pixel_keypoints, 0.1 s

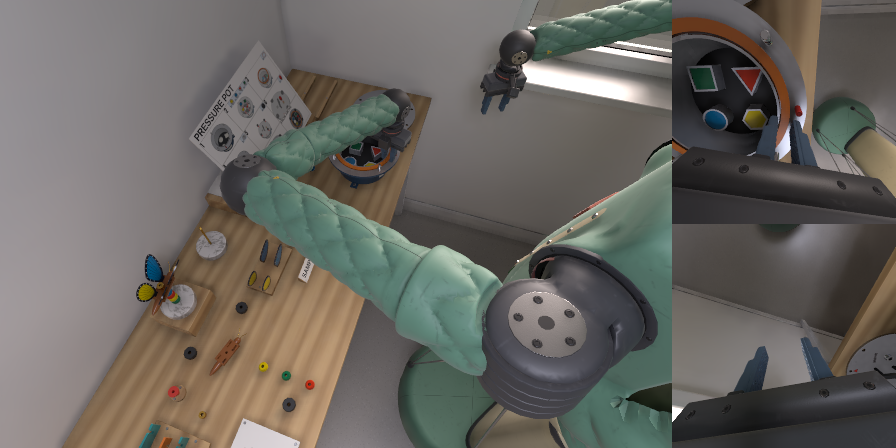R 484 -357 1223, 4 50 86, -98 18 -7, 47. L 164 -213 1244, 4 50 86, 82 47 -31, 18. Base. Camera 1073, -4 -50 -86

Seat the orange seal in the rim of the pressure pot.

R664277503660322502644327504 L554354494556399494546391494 B500500500
